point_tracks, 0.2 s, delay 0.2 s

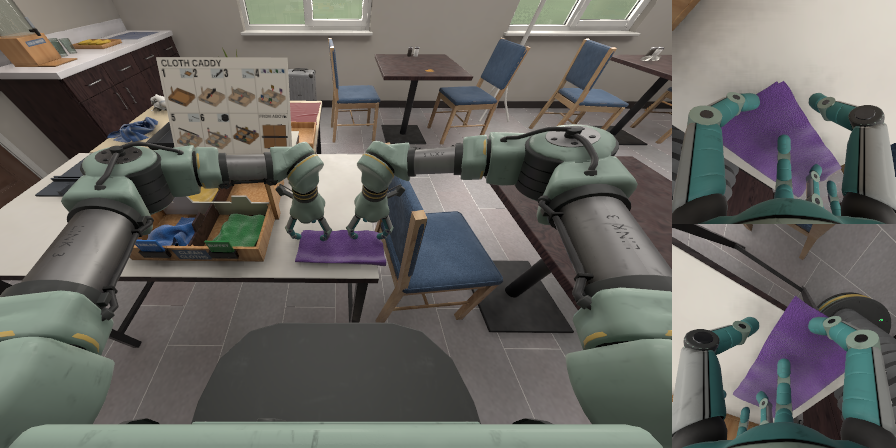R 91 16 666, 0 60 80, 0 80 -60, 64, tips 0 -40 147, 35 20 147, -35 20 147. L -72 19 664, 0 60 80, 7 -80 60, 64, tips 0 40 147, 34 -20 147, -35 -20 147. Base. Head 0 48. Camera 537, 0 -67 -75
0: (371.4, 200.8, 0.570)
1: (365.0, 217.1, 0.691)
2: (367.2, 240.5, 0.641)
3: (0.000, -0.040, 0.147)
4: (0.035, 0.020, 0.147)
5: (-0.035, 0.020, 0.147)
10: (306.1, 201.8, 0.568)
11: (312.3, 218.1, 0.690)
12: (308.4, 241.6, 0.639)
13: (0.000, 0.040, 0.147)
14: (0.034, -0.020, 0.147)
15: (-0.035, -0.020, 0.147)
base: (0.000, 0.000, 0.000)
head: (0.000, 0.837)

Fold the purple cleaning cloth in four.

0: (371.7, 200.8, 0.569)
1: (365.2, 216.2, 0.692)
2: (367.4, 240.3, 0.642)
3: (0.000, -0.041, 0.147)
4: (0.035, 0.021, 0.147)
10: (306.1, 202.1, 0.568)
11: (312.4, 217.4, 0.691)
12: (308.5, 241.5, 0.641)
13: (0.000, 0.041, 0.147)
14: (0.035, -0.020, 0.146)
